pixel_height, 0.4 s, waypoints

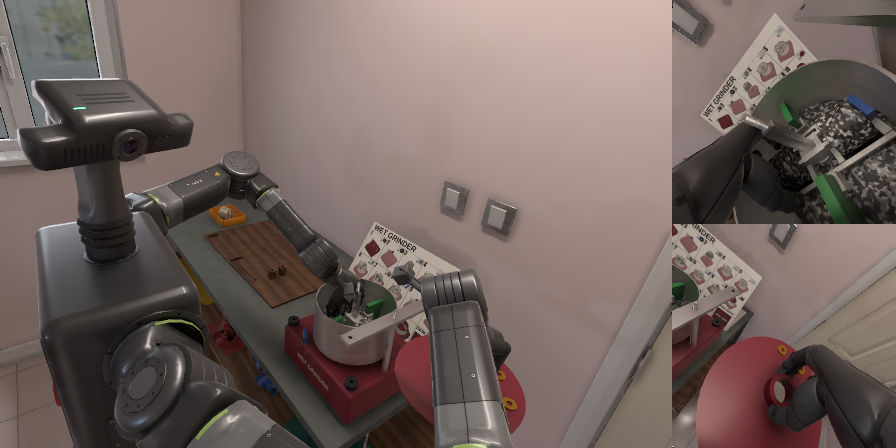R 247 470 459, 0 100 0, 80 0 60, 41, tips 15 17 125, 23 73 125, 7 74 125, -10 43 56, -22 42 51. L 73 635 821, -8 99 11, -80 0 -60, 74, tips 15 -2 124, 24 -91 125, 7 -90 125, -10 -40 62, -21 -40 55. Base. Camera 812, 4 43 90, 100 -8 0

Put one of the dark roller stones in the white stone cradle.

R459370343500500500486t502530492i498485496m500485495r500500500l500500500 L343278268498493499499t500499500i500500500m500500500r500500504l500500504 B500500500
